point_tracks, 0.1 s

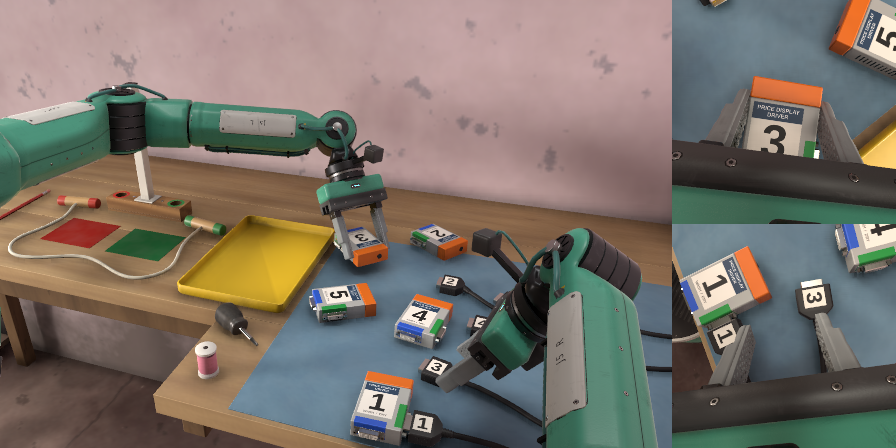R 150 172 715, -48 59 65, 53 -39 75, 57. L 52 41 1021, 26 96 -9, -90 20 -39, 60. Camera 544, 0 -89 -46
0: (526.3, 316.2, 0.638)
1: (445.6, 382.7, 0.686)
2: (469.1, 346.4, 0.744)
10: (347.2, 180.8, 1.032)
11: (344.7, 251.8, 1.006)
12: (384.9, 241.7, 1.037)

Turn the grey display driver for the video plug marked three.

0: (526.3, 316.2, 0.637)
1: (445.6, 382.8, 0.686)
2: (469.1, 346.5, 0.744)
10: (342.1, 172.9, 1.010)
11: (346.5, 244.4, 0.986)
12: (379.7, 234.4, 1.018)
